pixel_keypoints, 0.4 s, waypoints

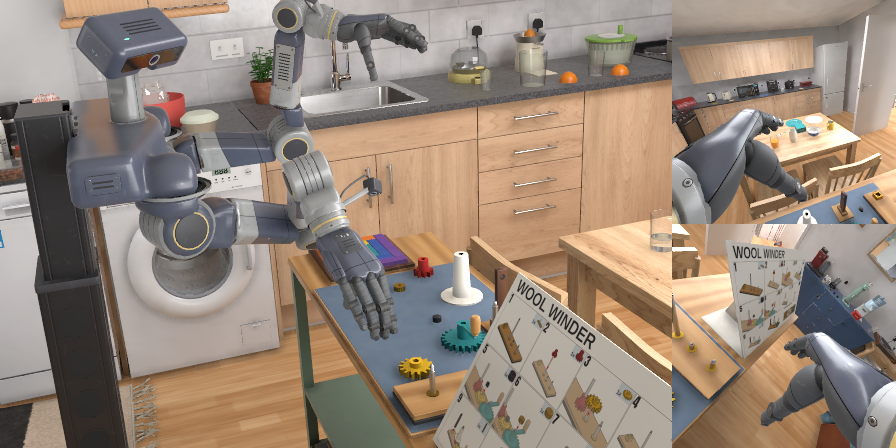R 50 140 1253, 11 93 34, 51 24 -82, 96, tips 15 -12 123, 21 106 124, 4 106 125, -13 107 122, -28 104 102. L 121 -324 1590, 56 81 -17, -83 55 -11, 96, tips 15 12 123, 21 -106 124, 4 -106 125, -13 -107 122, -28 -104 102. Base. Camera 782, -7 -93 -35

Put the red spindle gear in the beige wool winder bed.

R523526501 L521267514507350500563339507 B500500500
